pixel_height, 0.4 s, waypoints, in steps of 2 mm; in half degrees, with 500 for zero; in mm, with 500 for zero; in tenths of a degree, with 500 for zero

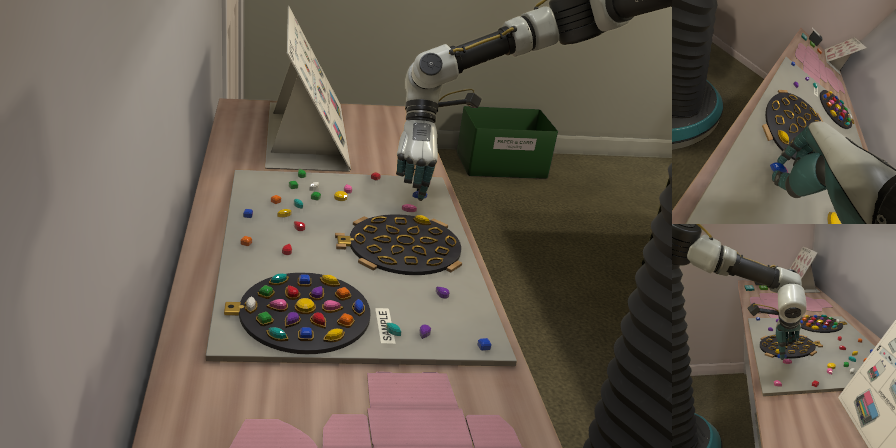R 213 656 1337, 0 100 1, -7 1 -100, 2, tips 15 33 125, 16 58 126, 7 43 69, -10 40 62, -21 40 56. Base. Camera 1510, 3 49 87, 100 -6 0

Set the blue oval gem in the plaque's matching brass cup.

R424201429499556500498t501506499i501493498m500501499r500500499l500500499 B500500500
